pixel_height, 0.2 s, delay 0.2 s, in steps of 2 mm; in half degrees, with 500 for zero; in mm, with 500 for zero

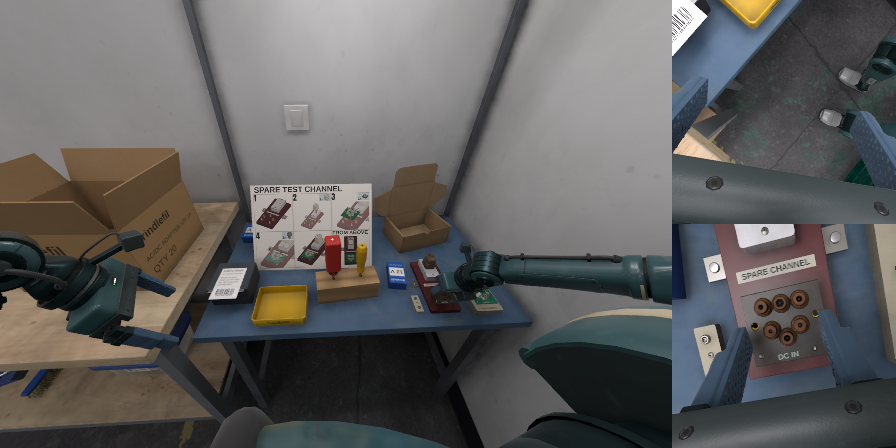R 326 555 421, -2 91 41, 100 0 5, 52. L -306 371 231, 38 89 24, 53 0 -85, 110. Camera 1413, 0 59 81, 100 0 0

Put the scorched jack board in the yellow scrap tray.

R443292422 L166313521
